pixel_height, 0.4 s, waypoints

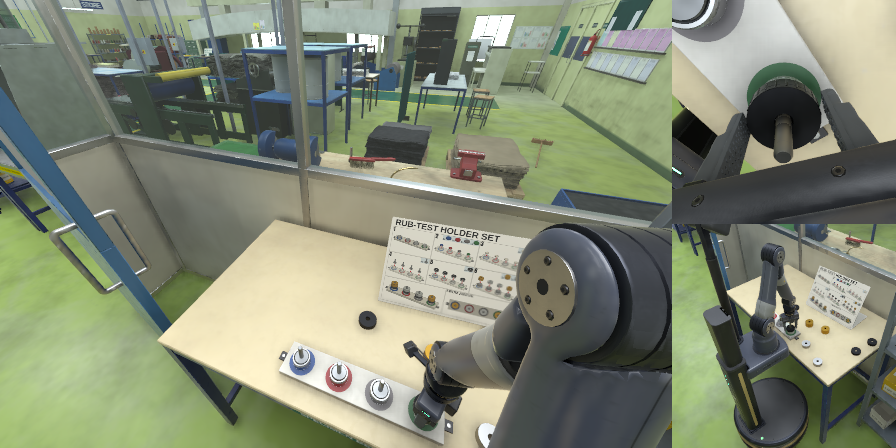R 213 698 205, 0 100 0, 65 0 76, 65. Base. Camera 753, 0 61 80, 100 0 0

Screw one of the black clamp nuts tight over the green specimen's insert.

R426406055500396501500 B500500500
